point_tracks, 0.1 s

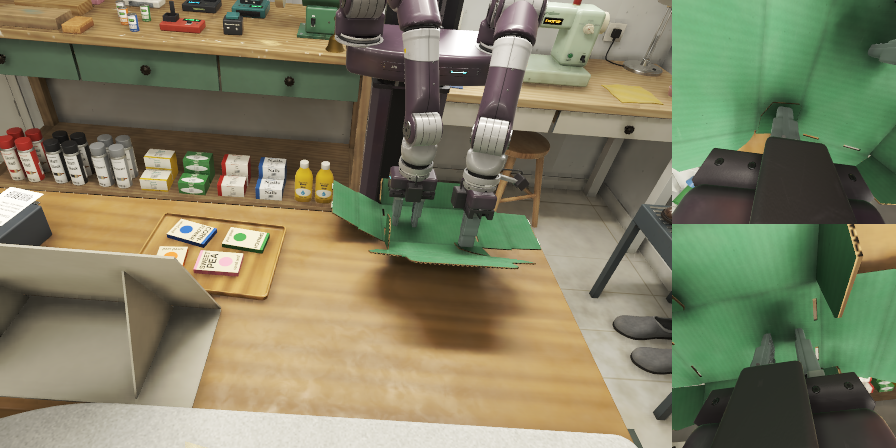R 155 -11 1057, -7 78 62, -100 -7 -2, 32. L 273 34 982, -7 88 47, 0 -47 88, 0. Base. Camera 1473, 7 -78 -62
0: (412.9, 172.7, 0.983)
1: (415.4, 218.8, 1.058)
2: (392.5, 217.2, 1.057)
10: (477.9, 186.5, 0.925)
11: (464.3, 236.7, 0.991)
12: (466.6, 241.5, 0.973)
base: (0.000, 0.000, 0.000)

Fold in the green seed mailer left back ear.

0: (411.3, 176.7, 0.990)
1: (414.2, 222.2, 1.065)
2: (391.3, 220.7, 1.064)
10: (478.0, 187.4, 0.924)
11: (464.4, 237.6, 0.990)
12: (466.7, 242.5, 0.972)
